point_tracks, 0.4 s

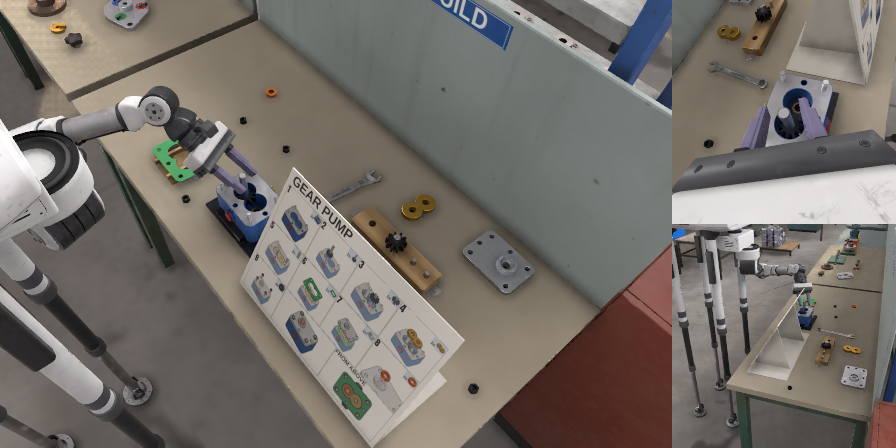R -194 -95 1132, 69 61 38, -37 75 -54, 42. Base. Camera 998, 3 -57 -82
0: (199.7, 140.4, 1.086)
1: (250.7, 168.3, 1.149)
2: (237.3, 188.8, 1.115)
base: (0.000, 0.000, 0.000)

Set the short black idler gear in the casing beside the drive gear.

0: (198.6, 136.3, 1.076)
1: (250.4, 164.2, 1.140)
2: (236.3, 185.7, 1.105)
